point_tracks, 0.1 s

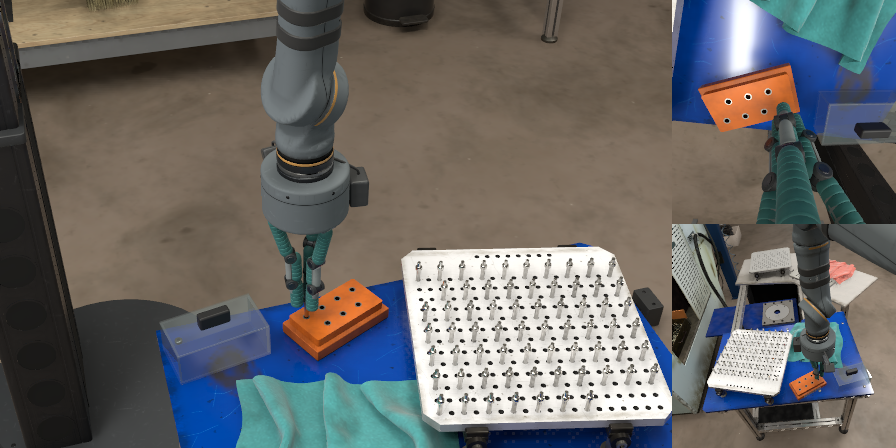R -37 90 1226, -1 78 63, -33 59 -74, 7. Base. Camera 900, 1 -78 -62
0: (304.6, 220.0, 1.151)
1: (309.0, 288.6, 1.236)
2: (301.3, 302.5, 1.216)
base: (0.000, 0.000, 0.000)

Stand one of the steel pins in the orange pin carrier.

0: (304.6, 223.3, 1.154)
1: (308.1, 293.2, 1.237)
2: (302.3, 303.7, 1.222)
